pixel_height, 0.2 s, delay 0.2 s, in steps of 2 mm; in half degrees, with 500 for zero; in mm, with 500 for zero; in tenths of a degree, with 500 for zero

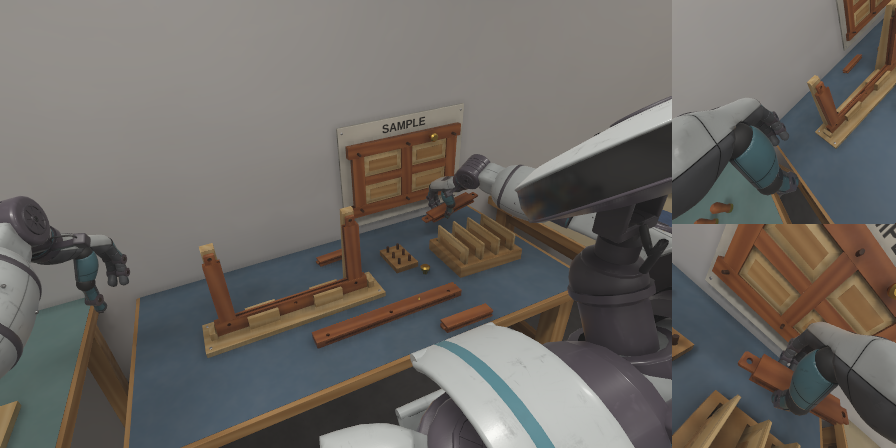R 329 686 1239, 8 97 22, -46 -16 88, 38, tips 21 28 153, 34 85 154, 9 86 155. L -514 475 619, 0 100 0, 8 0 -100, 61, tips 21 -17 153, 34 -99 155, 9 -99 154. Base. Camera 1610, -4 50 87, 100 9 0

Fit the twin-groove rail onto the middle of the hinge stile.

R435205495523481489486t502525493i498487497m499488496 L108290567500500500501t500500500i500500500m500500500 B500500500
